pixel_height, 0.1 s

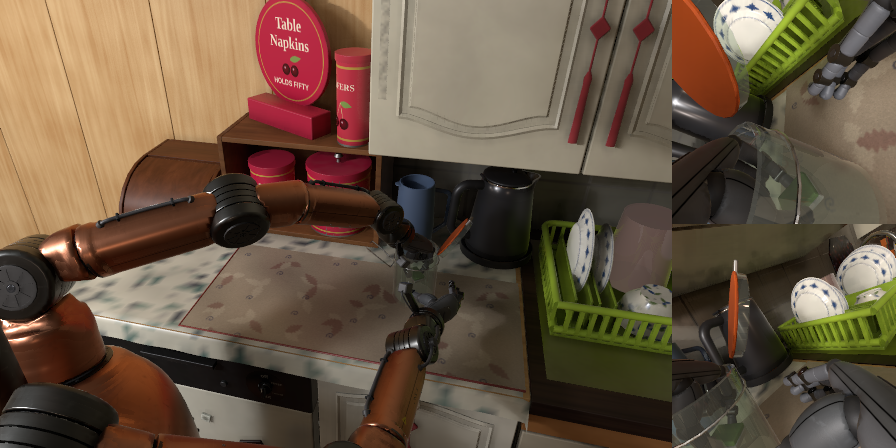R 189 656 823, -20 25 95, 98 0 20, 81, tips 13 -10 103, 18 89 104, 3 90 105, -11 90 102. L 173 672 906, -6 99 13, -91 1 -42, 12, tips 13 -22 104, 13 -55 105, 6 -38 53, -8 -35 47. Camera 741, -1 52 86, 100 1 0

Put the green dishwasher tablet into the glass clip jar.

R429288085500500500500t500500500 L415275056500500501488t501487496i502512496m500500501r500500500
